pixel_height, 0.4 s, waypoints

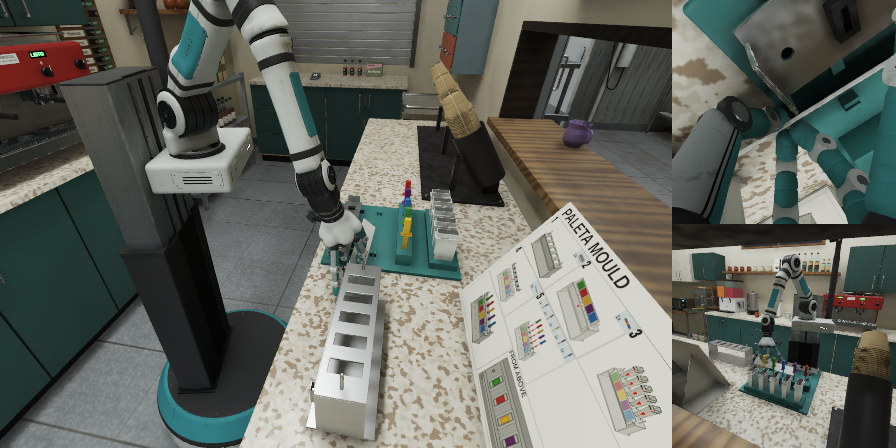R 45 526 658, 35 93 9, 93 -34 -16, 7, tips 0 -9 144, 103 -33 138, 7 11 146, -6 12 146, -103 -34 137. Base. Camera 561, 0 54 84, 100 0 0

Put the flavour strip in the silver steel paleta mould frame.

R353257037500500501493t500516489i491503506m490486489r509484489l508503505 B500500500
